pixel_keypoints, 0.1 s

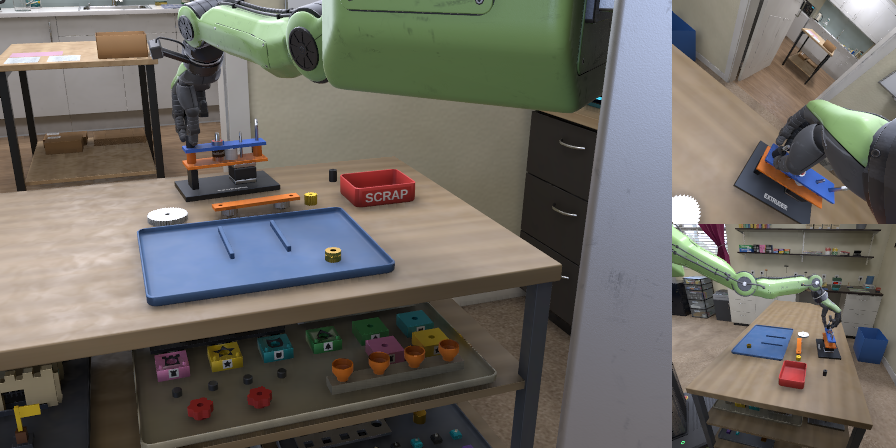R -251 -153 1195, 1 94 35, -43 -31 85, 16, tips 15 31 125, 24 63 125, 6 63 125, -10 40 66. Base. Camera 1245, -1 -93 -36

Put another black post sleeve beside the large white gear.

R349264501357372504353367498t500505500i500495500m500495500r500500500 B500500500
